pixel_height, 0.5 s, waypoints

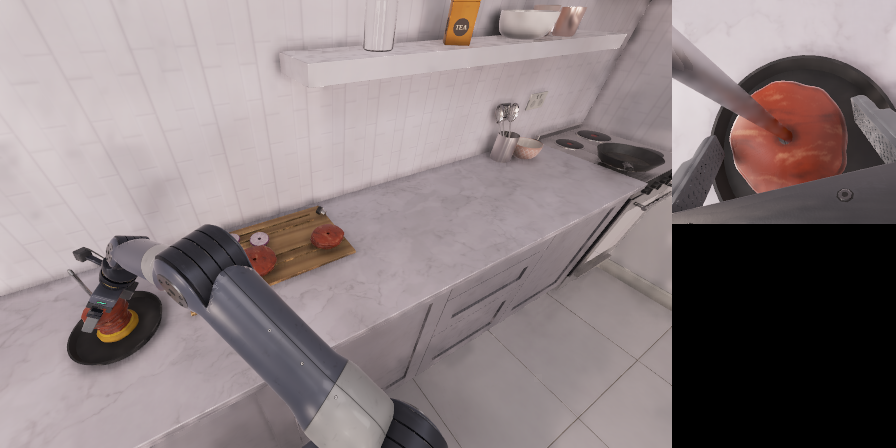R -581 598 406, -63 77 -8, -12 1 99, 105. Base. Camera 701, 0 63 77, 100 0 0

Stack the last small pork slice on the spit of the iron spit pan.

R101298132501500501500 B500500500
